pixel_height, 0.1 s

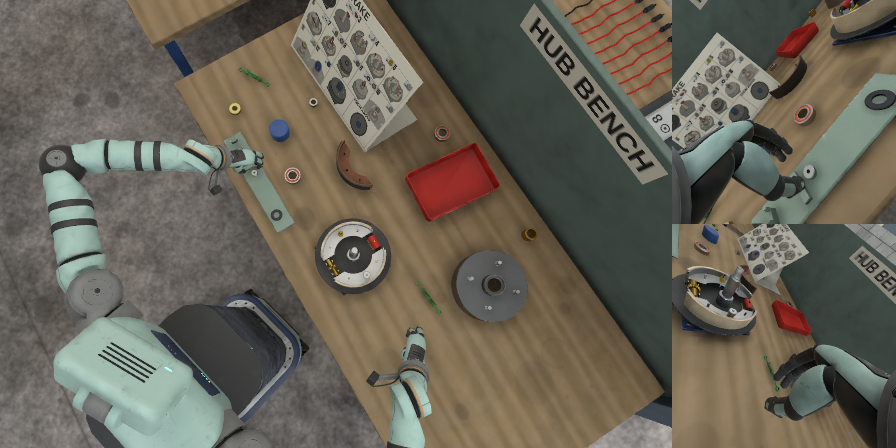R 172 1083 -84, 0 100 0, 41 0 91, 21, tips 12 23 105, 20 57 106, 6 56 105. L -246 1176 390, 0 100 1, -90 0 -45, 30, tips 13 -18 104, 20 -61 105, 6 -61 105. Base. Camera 1235, 0 98 19, 100 0 0

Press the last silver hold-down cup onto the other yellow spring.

R408342153t500500500m500501501 L250167060500500500500t500500500i500500500m500500500 B500500500
